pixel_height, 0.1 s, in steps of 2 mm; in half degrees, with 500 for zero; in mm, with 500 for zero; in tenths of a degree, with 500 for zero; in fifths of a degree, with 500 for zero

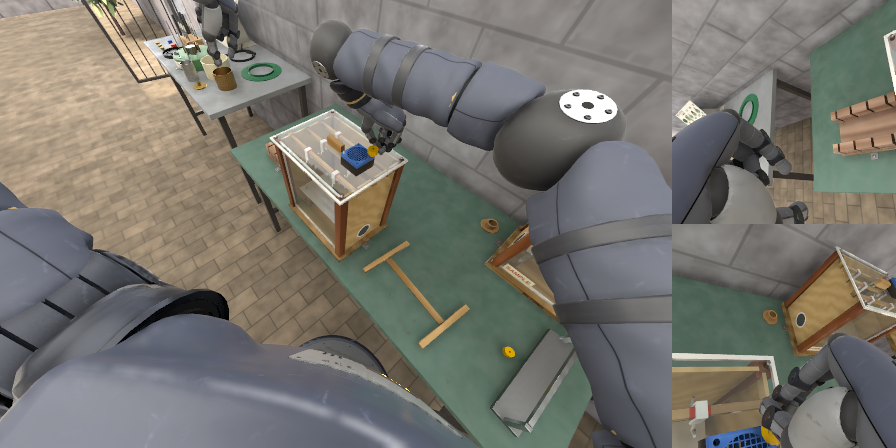R 100 335 436, 1 100 1, 100 -1 7, 0, tips 27 43 119, 22 52 126, 6 51 125, -10 42 58, -22 41 53. L -233 194 552, -29 95 11, -36 0 -93, 16, tips 15 -25 124, 16 -68 126, 6 -43 74, -10 -40 66, -21 -39 59. Base. Head 21 56. Camera 1417, 0 83 55, 100 0 0

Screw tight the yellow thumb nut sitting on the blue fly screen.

R377146543500499500505t493491505i501506501m500505501r500500501l501498503 L222054612500500500500t500500500i500500500m500500500r500500499l500500500 B500500500 E499500
